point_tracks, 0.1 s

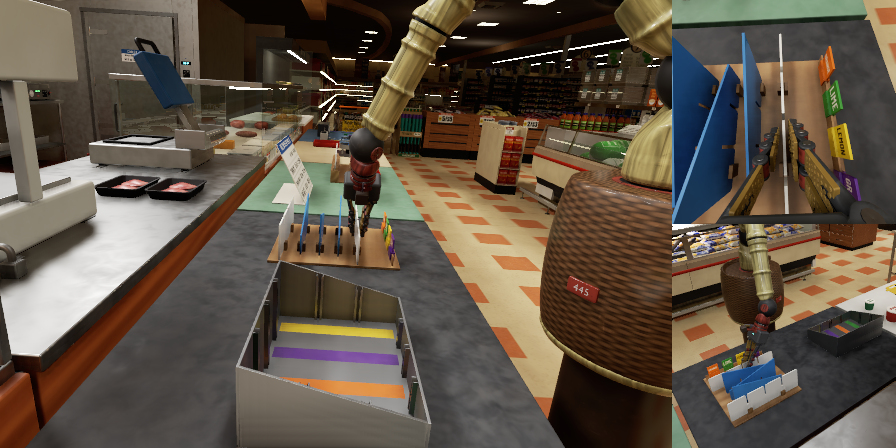R 60 7 1208, -4 69 72, 100 6 0, 15. Camera 425, 6 -95 -30
0: (360.0, 194.0, 1.121)
1: (350.3, 225.3, 1.208)
2: (362.6, 226.0, 1.208)

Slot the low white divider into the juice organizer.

0: (360.0, 193.9, 1.121)
1: (352.8, 225.4, 1.208)
2: (360.1, 225.8, 1.208)
